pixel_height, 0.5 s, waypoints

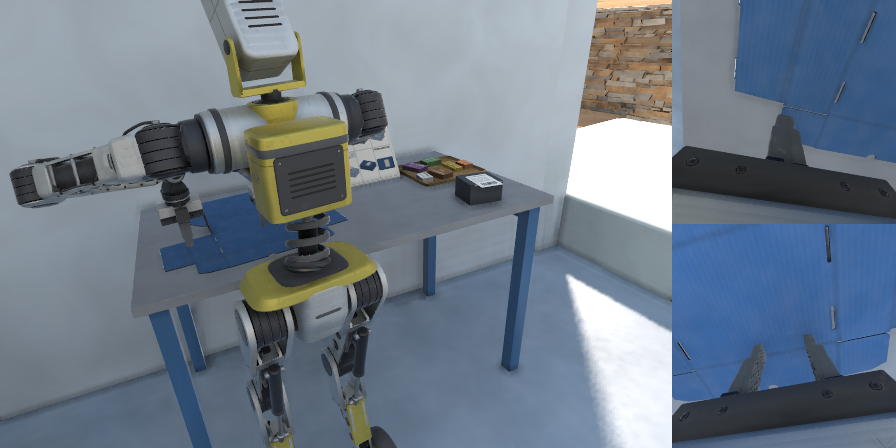R -239 518 1172, 0 100 0, 90 0 44, 50. L -454 500 1026, 1 100 1, 89 -1 45, 0. Base. Camera 575, -3 42 91, 100 8 0

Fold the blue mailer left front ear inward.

R281237020499500500500 L184248071499500501500 B500500500
